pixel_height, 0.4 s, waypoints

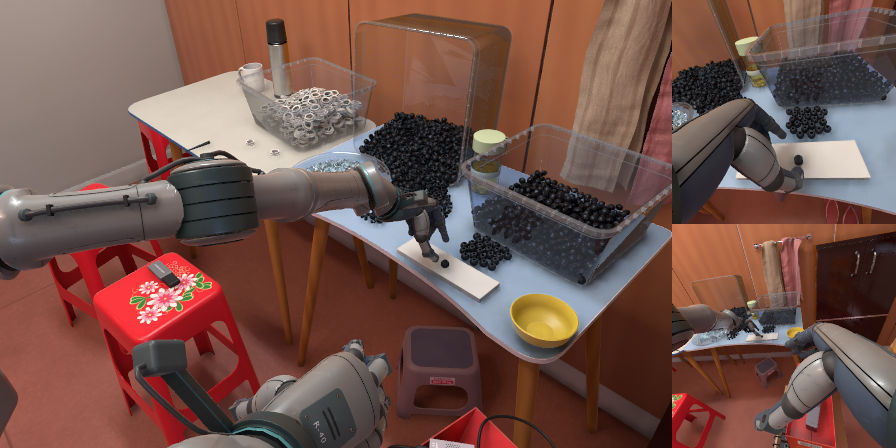R -51 378 293, -32 69 65, 89 -3 46, 93, tips 15 -10 122, 21 103 119, 4 105 123, -13 105 119, -28 101 98. L 159 627 784, 41 89 -22, -47 0 -88, 27, tips 15 -15 122, 15 -78 123, 6 -36 87, -9 -31 78, -19 -32 70. Camera 686, -4 58 81, 100 6 0

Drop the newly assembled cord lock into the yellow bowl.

R303379309 L438247055500500500487t500491500i500510500m500500501r500500500l500500500
